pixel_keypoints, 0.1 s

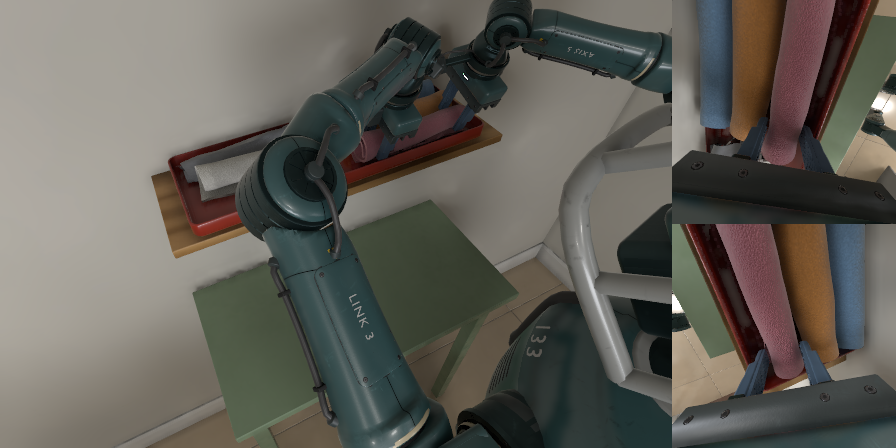R 228 -216 770, -13 40 91, -43 -85 32, 44. L 73 -150 716, -14 41 90, 42 85 -32, 44. Base. Camera 836, -1 -67 -75

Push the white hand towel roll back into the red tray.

R643265497625355497606315498 L558307495549398495531354497
